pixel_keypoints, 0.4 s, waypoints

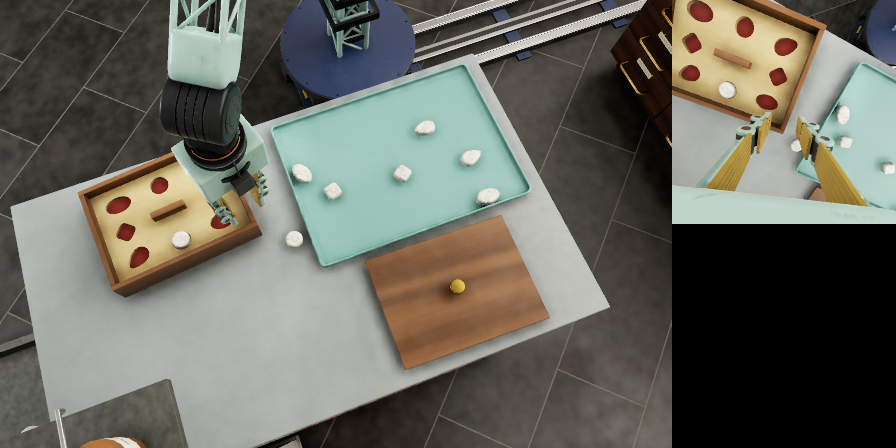R -177 -37 1049, 0 34 94, 78 -59 21, 51. Camera 1083, -2 -33 -94

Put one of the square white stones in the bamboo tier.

R481390525469446524498417521
